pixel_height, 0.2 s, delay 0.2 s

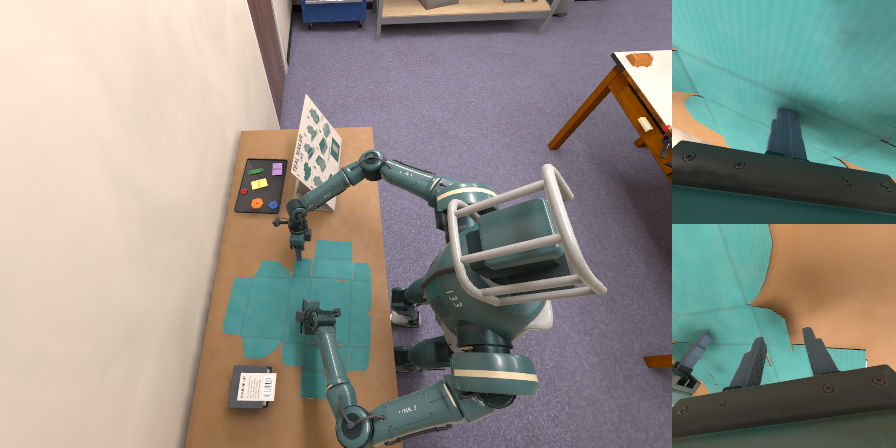R -168 1069 439, -4 93 -37, 6 37 93, 45. L -160 1117 219, -44 86 27, -7 27 -96, 0. Base. Camera 1135, -3 88 47, 100 3 0

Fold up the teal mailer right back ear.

R299261036458500503485 L301314006499500499500 B500500500
